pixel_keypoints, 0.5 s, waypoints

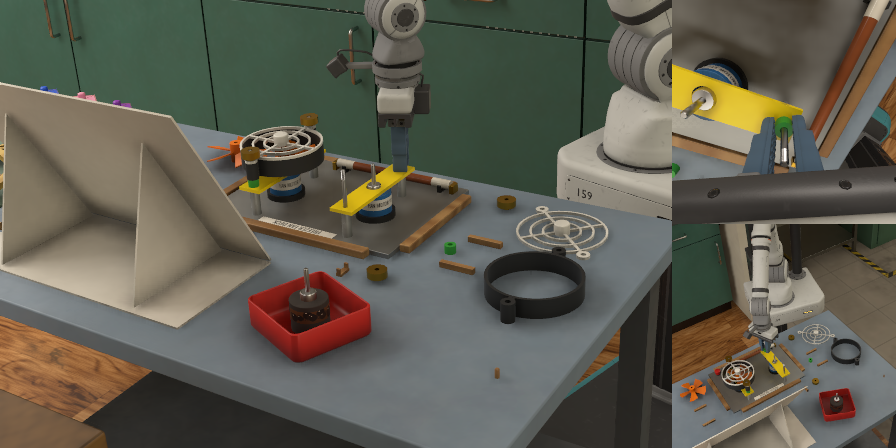R 95 -93 1607, 6 89 44, 15 -45 88, 15. Base. Camera 699, -7 -89 -44

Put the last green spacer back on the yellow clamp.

R560284499561409496565391502 B500500500
